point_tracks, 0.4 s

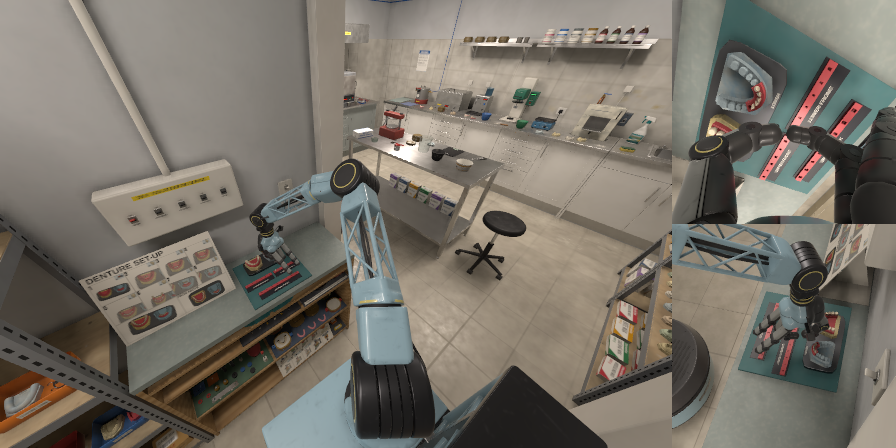R -308 178 1119, 0 77 64, 88 30 -36, 5, tips 0 -15 158, 30 121 161, 0 13 160, -30 120 161. Camera 915, 0 -77 -64
0: (268.9, 241.4, 1.042)
1: (271.5, 257.6, 1.123)
2: (275.4, 259.5, 1.114)
3: (0.000, -0.015, 0.158)
4: (0.030, 0.121, 0.161)
5: (0.000, 0.013, 0.160)
6: (-0.030, 0.120, 0.161)

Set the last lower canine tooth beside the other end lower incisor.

0: (268.9, 250.4, 1.034)
1: (272.4, 265.6, 1.118)
2: (274.8, 268.6, 1.104)
4: (0.030, 0.126, 0.157)
6: (-0.030, 0.126, 0.157)
